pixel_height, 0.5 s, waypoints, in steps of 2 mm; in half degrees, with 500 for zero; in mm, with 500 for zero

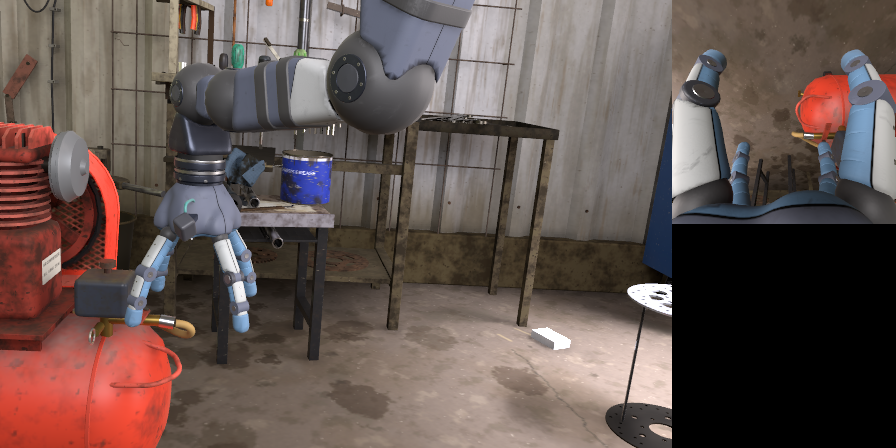R -153 281 751, 0 100 0, -74 0 67, 150, tips 0 -86 147, 86 0 147, 0 86 147, -86 0 147. Camera 700, 2 22 97, 100 -8 0

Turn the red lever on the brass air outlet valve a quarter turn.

R148299212500518500500m500500500
